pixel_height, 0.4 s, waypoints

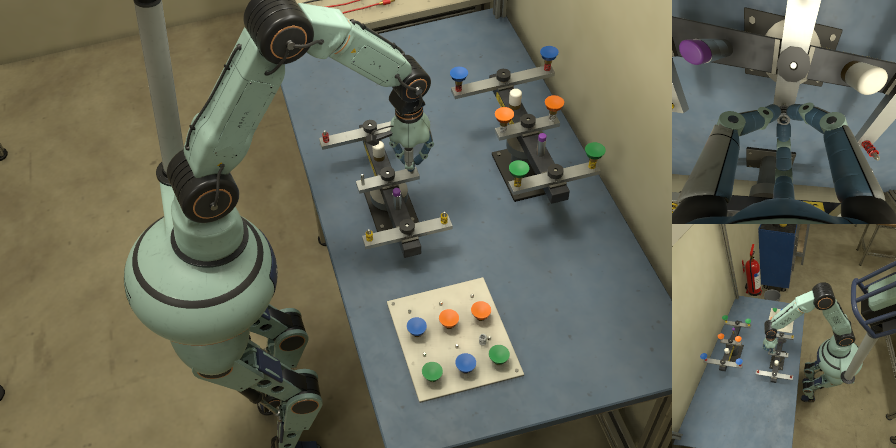R 33 1463 1340, 0 100 0, 12 0 99, 10, tips 0 -13 146, 11 6 146, -12 7 146. Base. Camera 1597, -7 78 62, 100 9 0

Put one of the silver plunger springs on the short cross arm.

R410163125500500500490t500509496i489492493m511494494 B500500500
